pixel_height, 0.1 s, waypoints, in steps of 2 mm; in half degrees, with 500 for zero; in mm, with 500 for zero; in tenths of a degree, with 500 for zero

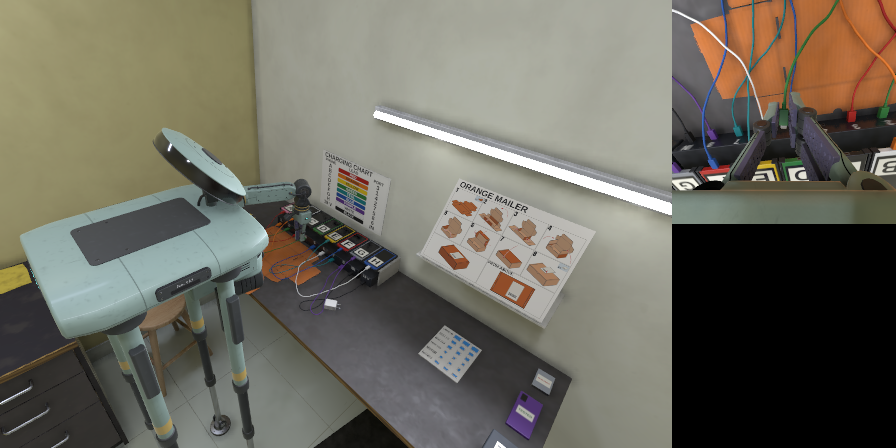R -93 924 1294, 0 100 -1, -59 1 81, 11. Base. Camera 1808, 4 55 84, 100 -8 0

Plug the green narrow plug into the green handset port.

R306233437502482500489 B500500500
